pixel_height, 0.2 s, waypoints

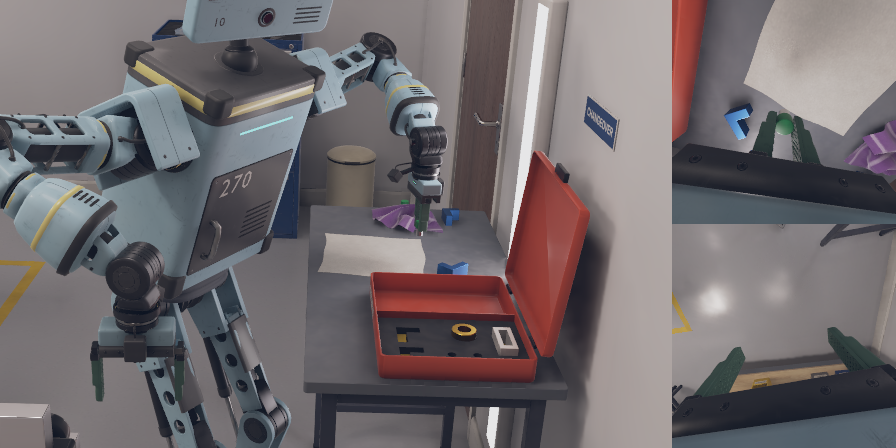R -276 770 1224, -1 100 0, 100 1 10, 110. L 237 780 2024, -1 100 0, -23 0 97, 20. Base. Camera 887, 1 36 93, 100 -4 0

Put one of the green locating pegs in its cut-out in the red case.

R139390117500500500500 L424234107500504500480 B500500500
